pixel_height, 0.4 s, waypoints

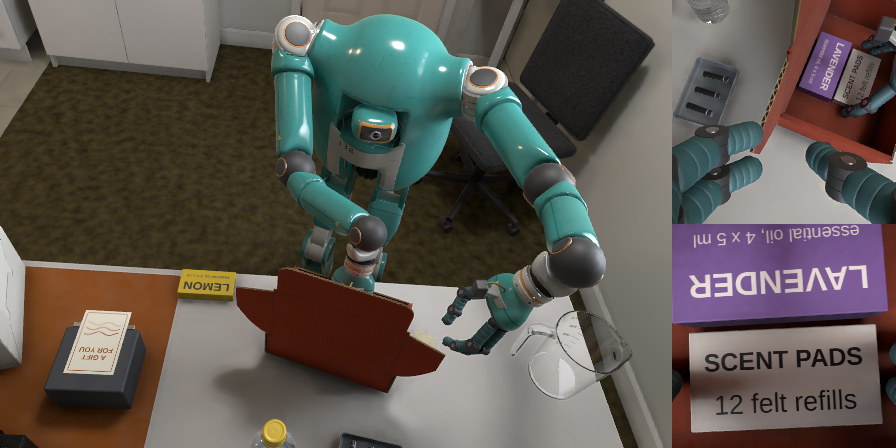R 129 966 540, -12 93 -34, -96 -1 30, 122, tips 0 -70 146, 12 69 146, -12 69 146. L 287 727 405, -50 86 -2, -6 -1 100, 25, tips 0 22 145, 12 -20 146, -12 -20 146. Base. Camera 991, 9 76 65, 99 -12 0

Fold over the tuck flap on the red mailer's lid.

R341317046500500500494t500504499i500495500m500495500 L452329264500500500501t500500500i500500500m500500500 B500500500
